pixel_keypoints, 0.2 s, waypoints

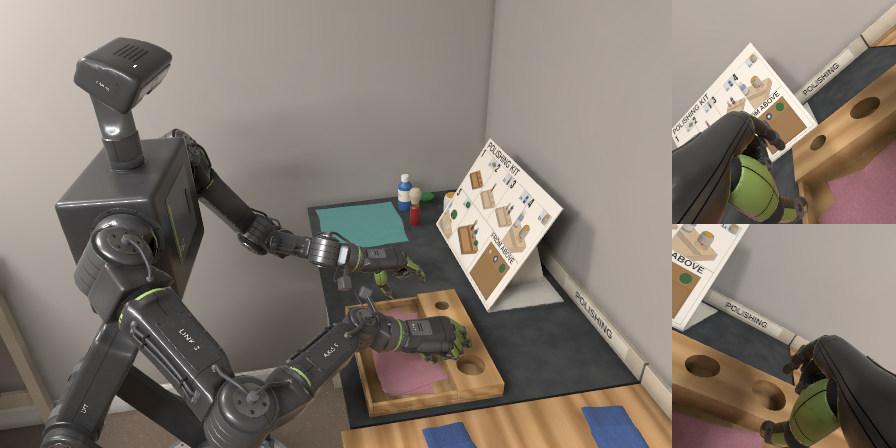R 228 254 1113, 52 62 59, 85 -47 -24, 40, tips 15 9 124, 15 84 126, 6 43 74, -10 41 66, -21 40 59. L 167 147 1302, 52 67 53, -84 50 20, 40, tips 15 -9 124, 15 -85 125, 6 -43 74, -10 -40 66, -21 -39 59. Base. Camera 880, -7 -86 -51

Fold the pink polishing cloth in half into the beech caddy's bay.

R587658512599712511627692509t500500500i500500500m500500500l500500500 L545558512561613509580597510t500500500i500500500m500500499r500500499l501500500 B500500500
